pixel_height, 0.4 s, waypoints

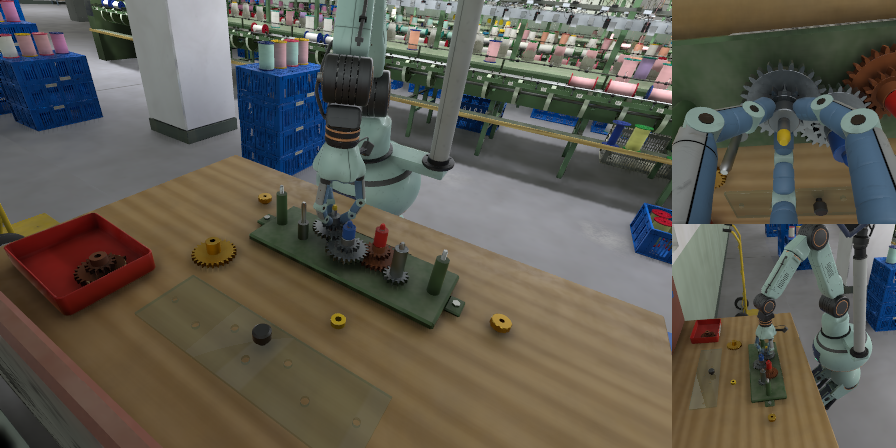R 26 370 588, -1 100 0, 38 0 -92, 19, tips 0 -16 146, 14 9 146, -16 9 146. Base. Camera 446, 4 55 83, 100 -8 0

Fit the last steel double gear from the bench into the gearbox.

R334208089500500500513t500490500i508505500m492505500 B500500500
